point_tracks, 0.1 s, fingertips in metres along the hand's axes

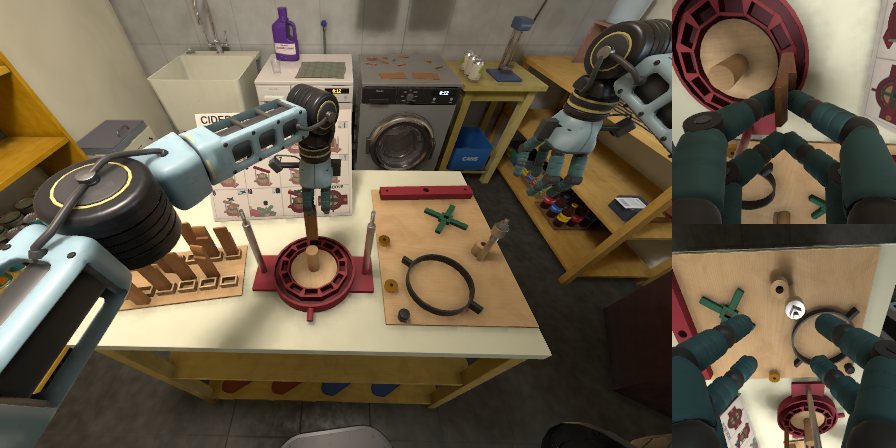R 396 -87 516, -1 68 74, -5 74 -68, 45, tips 19 -30 131, 19 30 131, -19 30 131, -19 -30 131. L -40 -38 590, 0 69 72, 1 -72 69, 2, tips 19 8 131, 19 -11 131, -19 -5 130, -19 5 130. Base. Head -6 48. Camera 1427, 0 -67 -74
0: (576.1, 120.7, 0.427)
1: (527.0, 169.4, 0.538)
2: (542.4, 189.6, 0.494)
3 thumb: (0.019, -0.030, 0.131)
4 index: (0.019, 0.030, 0.131)
5 middle: (-0.019, 0.030, 0.131)
6 ring: (-0.019, -0.030, 0.131)
10: (314.7, 160.8, 0.503)
11: (317.7, 203.2, 0.598)
12: (317.2, 209.8, 0.582)
13 thumb: (0.019, 0.008, 0.131)
14 index: (0.019, -0.011, 0.131)
15 middle: (-0.019, -0.005, 0.130)
16 ring: (-0.019, 0.005, 0.130)
base: (0.000, 0.000, 0.000)
head: (-0.109, 0.830)

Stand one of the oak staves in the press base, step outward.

0: (575.6, 120.4, 0.427)
1: (526.5, 169.2, 0.537)
2: (542.0, 189.4, 0.493)
3 thumb: (0.019, -0.031, 0.131)
10: (317.4, 166.3, 0.512)
11: (320.2, 207.3, 0.606)
12: (319.7, 213.3, 0.592)
13 thumb: (0.019, -0.008, 0.123)
14 index: (0.019, 0.014, 0.117)
15 middle: (-0.019, 0.015, 0.117)
16 ring: (-0.019, -0.015, 0.117)
